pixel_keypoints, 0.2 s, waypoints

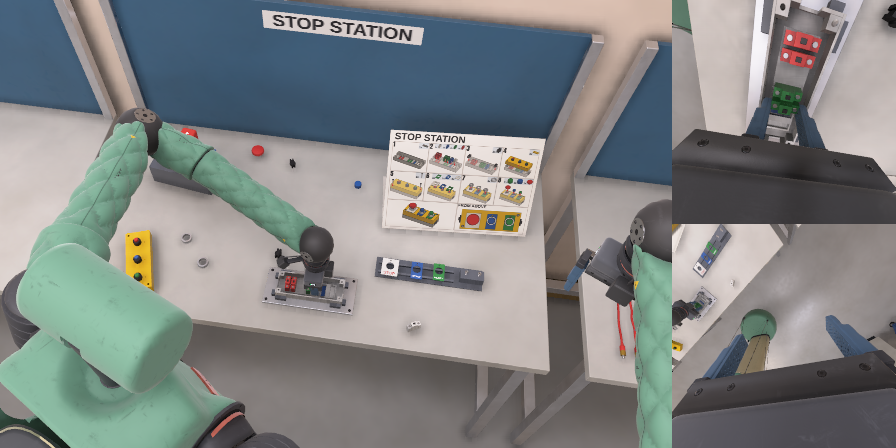R 428 125 970, -2 55 84, 80 51 -31, 110. L -53 163 1657, -2 54 84, 14 -83 54, 35. Base. Camera 1525, 2 -54 -84

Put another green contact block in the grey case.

R800561500729583500806650500 L480556502482577500479600503 B500500500
